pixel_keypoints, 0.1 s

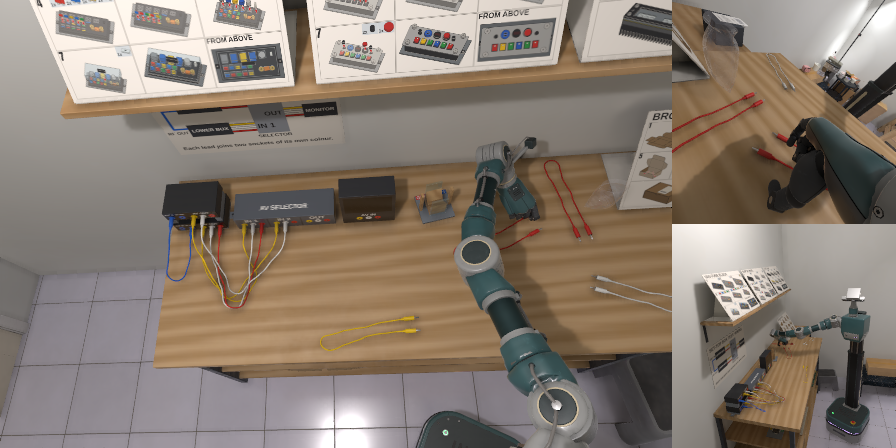R 530 -47 1315, 31 29 91, 50 76 -41, 35, tips 16 11 116, 16 78 110, 6 43 74, -10 40 66, -22 40 59. Base. Camera 1276, -10 -41 -91

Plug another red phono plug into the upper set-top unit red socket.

R686453503678466501688483505t500510490i501490498m500500500r500500500l500500499 B500500500
